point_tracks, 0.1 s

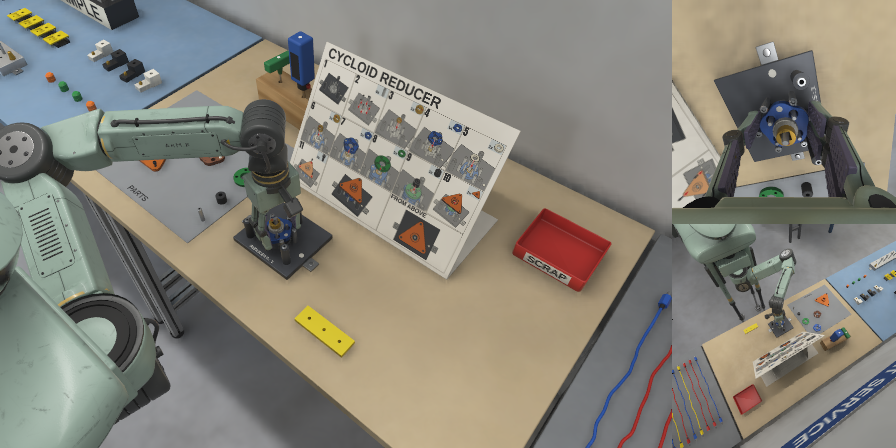R -108 9 1008, 2 64 77, -83 44 -34, 57. Base. Camera 831, -2 -64 -77
0: (271.5, 184.0, 0.915)
1: (295.8, 218.7, 1.021)
2: (260.7, 236.5, 0.995)
base: (0.000, 0.000, 0.000)

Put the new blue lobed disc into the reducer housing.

0: (272.4, 189.2, 0.925)
1: (294.3, 223.9, 1.029)
2: (263.7, 239.6, 1.006)
